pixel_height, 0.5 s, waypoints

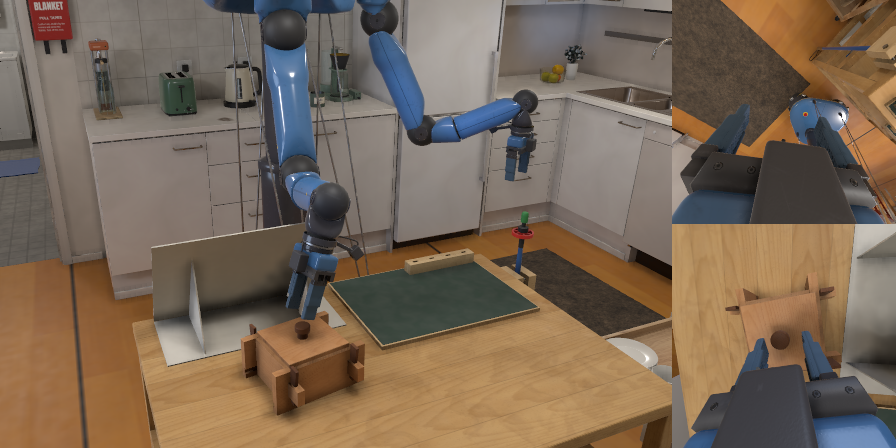R -66 648 1088, -26 93 -25, -56 7 83, 50. L 573 623 1878, 0 100 0, -60 0 -80, 94. Base. Camera 809, 0 39 92, 100 -1 0

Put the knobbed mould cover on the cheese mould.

R297273205503501507500 L515171186500500500500 B500500500
